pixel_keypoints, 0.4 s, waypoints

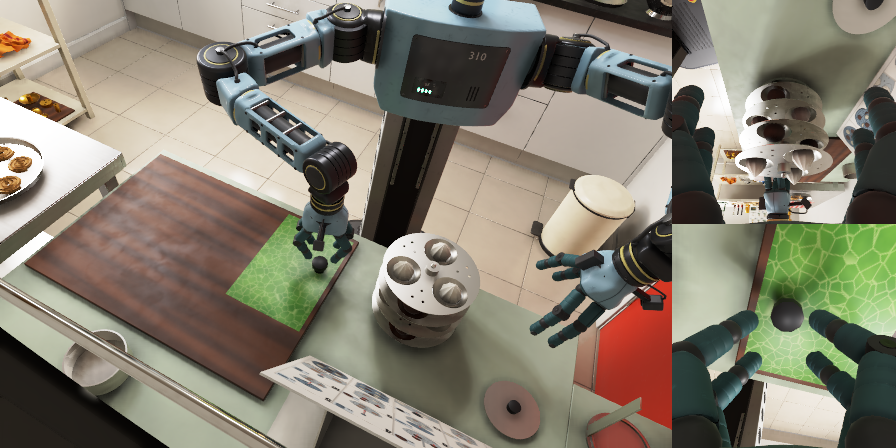R -26 49 868, -7 64 77, -99 -15 3, 36, tips 19 -26 131, 19 26 131, -19 26 131, -19 -26 131. L 350 125 706, -43 47 77, -37 69 -63, 112, tips 19 66 131, 19 -66 131, -19 -66 131, -19 66 131. Base. Camera 776, 9 -65 -76

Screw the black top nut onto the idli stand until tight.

R486496535495554531472549529i500500500 L779570500 B500500500
